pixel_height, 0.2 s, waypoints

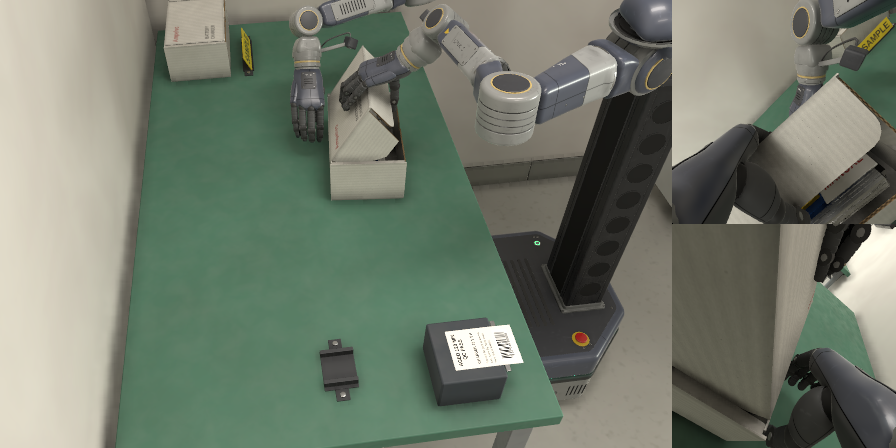R -58 966 1238, 0 100 0, 4 0 -100, 60, tips 15 9 124, 21 84 126, 4 85 125, -12 85 122, -27 87 109. L 66 841 1157, -12 99 1, 99 12 -11, 87, tips 16 1 125, 21 -102 125, 4 -102 126, -12 -97 121, -28 -98 105. Base. Camera 1019, -1 72 69, 100 1 0

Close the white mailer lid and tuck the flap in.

R315126052500500500501t500500500i500500500m500500500l500501501 L373102179501500508485t499494501i500506502r500501500l500500500 B500500500
